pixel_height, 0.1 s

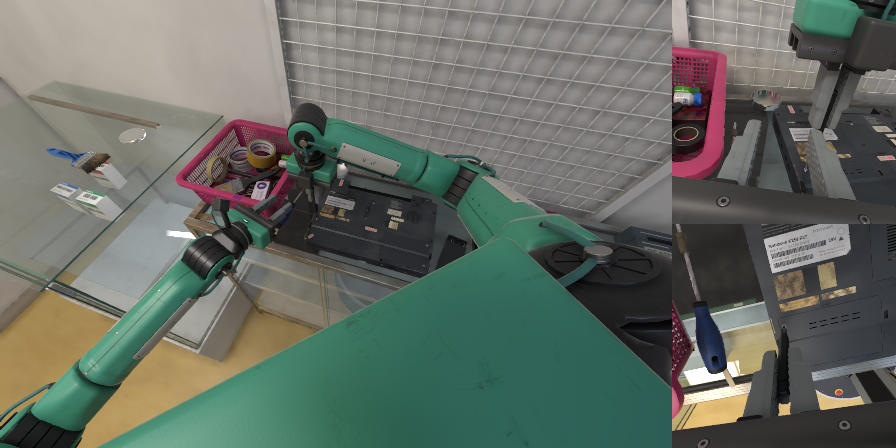R -56 510 452, 0 100 0, 93 0 -36, 9. L -141 491 413, 54 17 82, 84 0 -55, 40. Camera 643, 0 81 58, 100 0 0

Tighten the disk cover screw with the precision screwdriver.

R314197129500547501491 L279203152500500500500
